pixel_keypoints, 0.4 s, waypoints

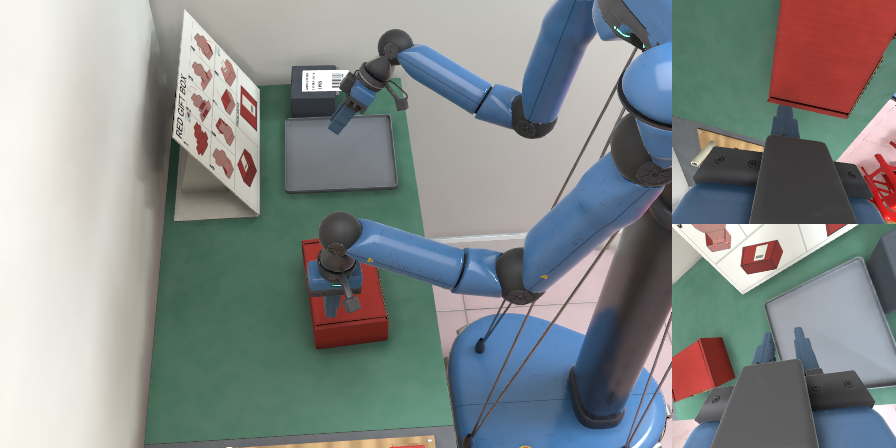R 2 -225 1982, -55 66 51, 11 -55 83, 30. L -10 160 1685, -8 64 76, 99 -5 15, 0. Base. Camera 1529, -3 -64 -77

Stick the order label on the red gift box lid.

R551266534509314528517313530 L498567500 B500500500
